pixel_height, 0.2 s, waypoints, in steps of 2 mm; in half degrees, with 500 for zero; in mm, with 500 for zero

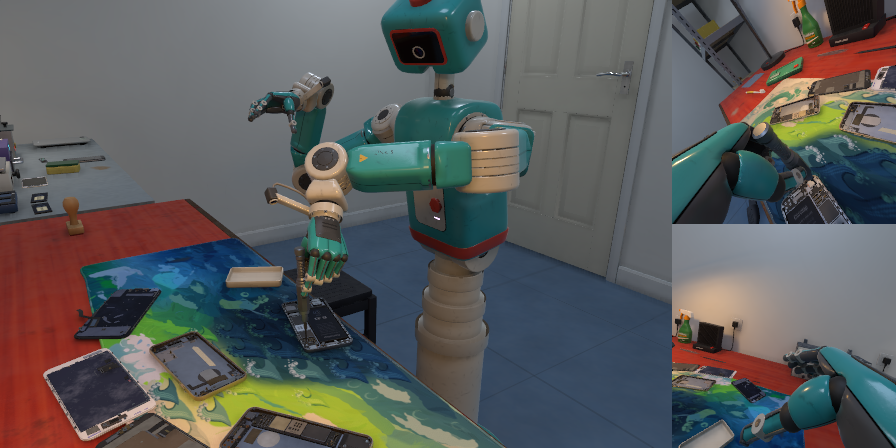R -112 110 934, -4 60 -80, -86 -43 -28, 63, tips 10 -8 81, 14 69 82, 3 70 83, -8 70 80, -19 69 68. L -41 271 568, -32 94 -15, -27 6 96, 5, tips 10 -20 82, 11 -40 83, 4 -30 43, -6 -28 37, -14 -27 35. Camera 1108, 0 31 95, 100 1 0

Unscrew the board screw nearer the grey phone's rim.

R274120499500500500500 L303287419500536501495t501490497i502510496r500500500l500500500
